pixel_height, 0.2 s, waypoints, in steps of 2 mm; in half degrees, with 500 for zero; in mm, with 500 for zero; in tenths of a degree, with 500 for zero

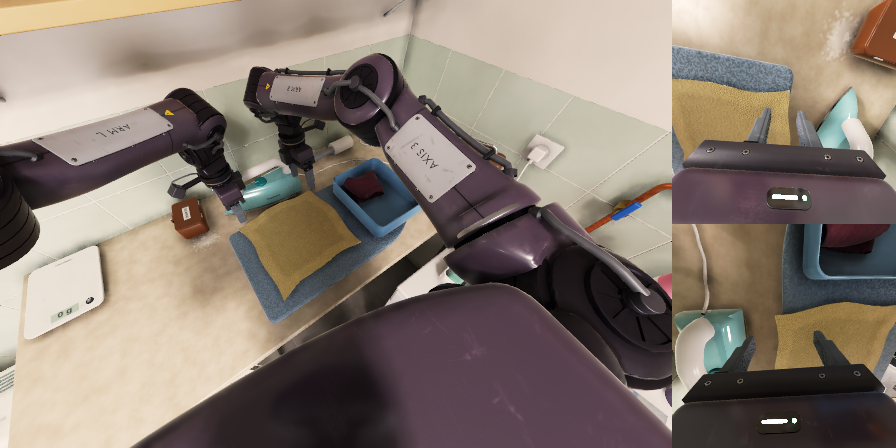R -103 493 516, 9 99 -11, 63 -14 -76, 84. L -268 490 379, 3 100 -4, -64 5 77, 36. Base. Camera 1490, 0 82 57, 100 0 0

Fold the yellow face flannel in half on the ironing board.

R302179499 L237212500500500500500 B500500500
